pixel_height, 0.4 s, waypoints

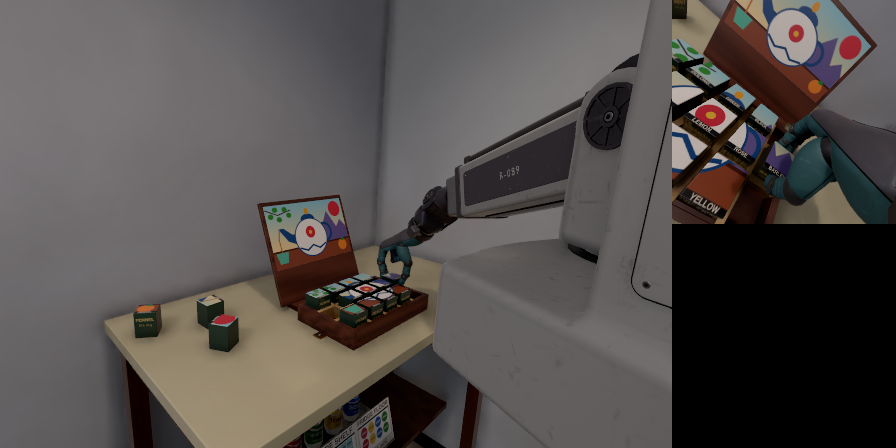R 156 332 889, 0 100 0, -70 0 71, 37, tips 16 18 122, 23 70 123, 7 70 123, -8 29 64, -17 31 56. Base. Camera 390, 1 22 98, 100 -4 0

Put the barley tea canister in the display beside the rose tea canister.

R391278051500500500485t501511498i500495499m500495499r500499499l501500501 B500500500
